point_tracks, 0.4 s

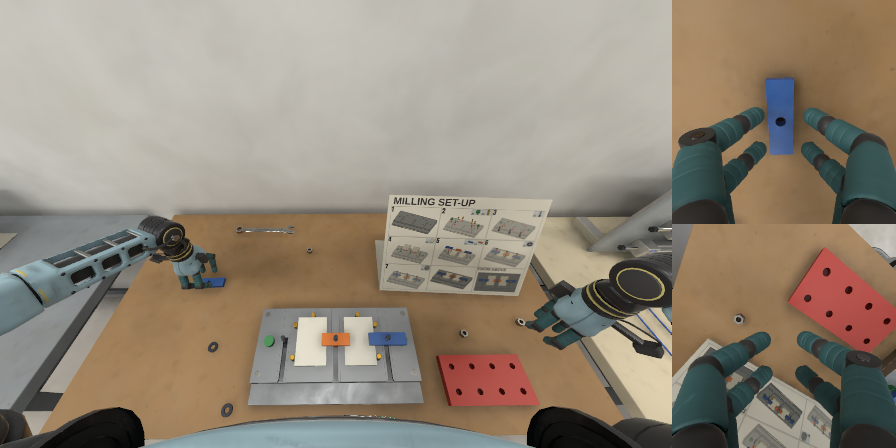R 449 219 481, 0 65 76, -82 43 -37, 22, tips 19 -19 131, 19 19 131, -19 19 131, -19 -19 131. L -399 161 684, 0 64 77, -3 -77 64, 33, tips 19 24 130, 19 -25 131, -19 -25 131, -19 25 131. Base. Head 0 50. Camera 668, 0 -65 -76
0: (593.1, 304.4, 0.389)
1: (548.7, 319.3, 0.489)
2: (539.3, 331.2, 0.473)
3: (0.019, -0.019, 0.131)
4: (0.019, 0.019, 0.131)
5: (-0.019, 0.019, 0.131)
6: (-0.019, -0.019, 0.131)
10: (183.9, 254.9, 0.592)
11: (207.3, 268.0, 0.702)
12: (201.2, 284.0, 0.667)
13: (0.019, 0.024, 0.130)
14: (0.019, -0.025, 0.131)
15: (-0.019, -0.025, 0.131)
16: (-0.019, 0.025, 0.131)
base: (0.000, 0.000, 0.000)
head: (-0.001, 0.868)

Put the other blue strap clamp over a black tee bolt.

0: (593.0, 304.3, 0.389)
1: (548.6, 319.3, 0.489)
2: (539.2, 331.2, 0.473)
10: (188.5, 261.0, 0.610)
11: (210.6, 272.0, 0.721)
12: (204.3, 290.0, 0.682)
13: (0.019, 0.028, 0.130)
14: (0.019, -0.029, 0.131)
15: (-0.019, -0.029, 0.131)
16: (-0.019, 0.029, 0.131)
